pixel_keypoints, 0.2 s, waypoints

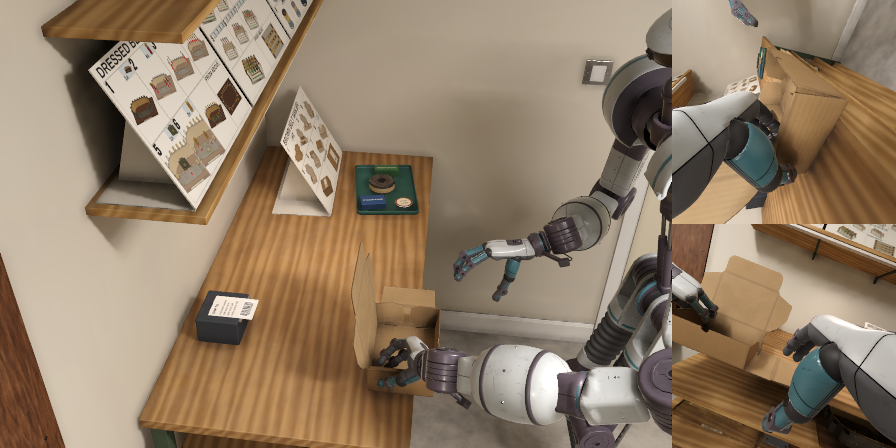R 377 159 1915, -51 80 33, -86 -47 -18, 100, tips 22 -2 153, 30 118 155, 6 119 154. L 118 348 1698, -66 49 57, -21 61 -76, 34, tips 21 -31 153, 29 -86 154, 5 -85 154. Base. Camera 2149, 0 -82 -57

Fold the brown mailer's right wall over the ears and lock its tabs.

R667535500660605501621572500t500500500i500500500m500500500 L585683500550735498555700506t500511500i500488500m500490500 B500500500
